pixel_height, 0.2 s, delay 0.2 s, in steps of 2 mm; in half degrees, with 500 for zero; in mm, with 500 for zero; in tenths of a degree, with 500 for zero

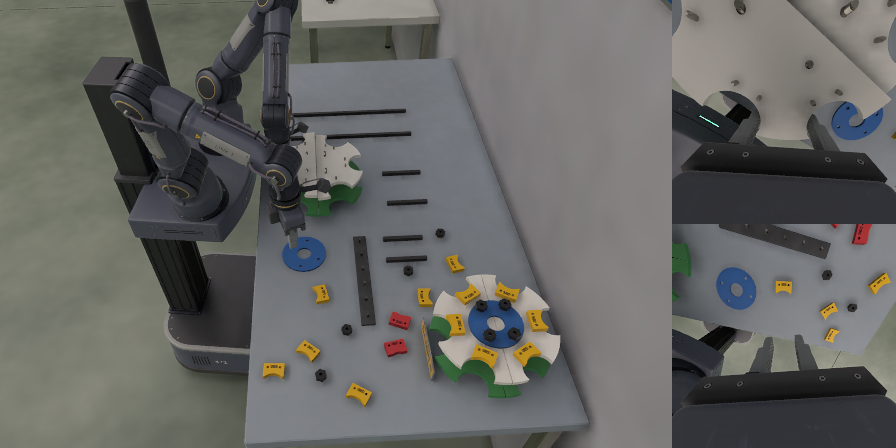R -119 944 819, 0 100 0, 37 0 -93, 30. L -175 1085 1180, 0 100 0, 55 0 -83, 66. Base. Camera 2036, -1 74 67, 100 1 0

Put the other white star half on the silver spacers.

R290236546 L282178471500500500488 B500500500
